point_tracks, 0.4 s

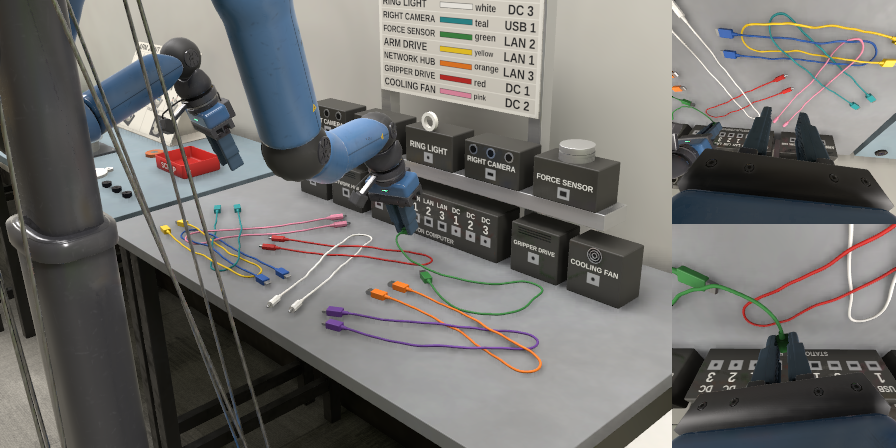R 140 3 1543, 31 77 56, -77 -14 62, 15. L -209 -127 1530, 34 79 52, -53 -29 79, 34. Base. Camera 654, -5 -93 -38
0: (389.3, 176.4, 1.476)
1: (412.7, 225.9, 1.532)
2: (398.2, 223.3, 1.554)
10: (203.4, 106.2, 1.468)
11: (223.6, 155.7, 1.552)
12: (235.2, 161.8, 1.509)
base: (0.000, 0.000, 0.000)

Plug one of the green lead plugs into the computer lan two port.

0: (391.2, 176.2, 1.518)
1: (413.8, 221.7, 1.581)
2: (406.9, 219.2, 1.595)
10: (203.5, 106.2, 1.468)
11: (223.6, 155.7, 1.552)
12: (235.3, 161.8, 1.509)
